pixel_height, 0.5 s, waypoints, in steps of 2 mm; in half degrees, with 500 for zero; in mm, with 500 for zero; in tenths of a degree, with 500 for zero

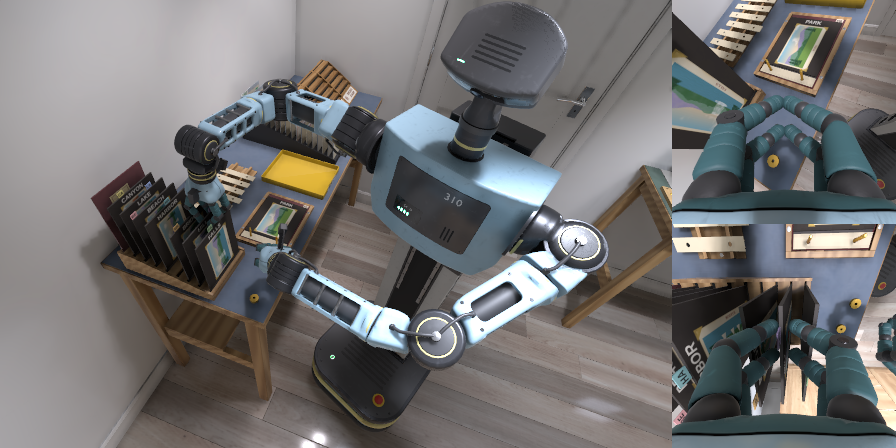R -256 660 604, -6 100 2, 95 6 -31, 10, tips 19 -13 131, 19 13 131, -19 13 131, -19 -13 131. L -94 728 546, -26 66 71, 96 23 14, 0, tips 19 6 130, 19 -8 131, -19 -6 130, -19 7 130. Base. Camera 1667, 8 73 67, 99 -11 0

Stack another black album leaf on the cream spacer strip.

R209214504500500499490t500521491i500470484m500470484r500530484 L270252470500500500501t500499499i500503498m500504499r500496499 B500500500
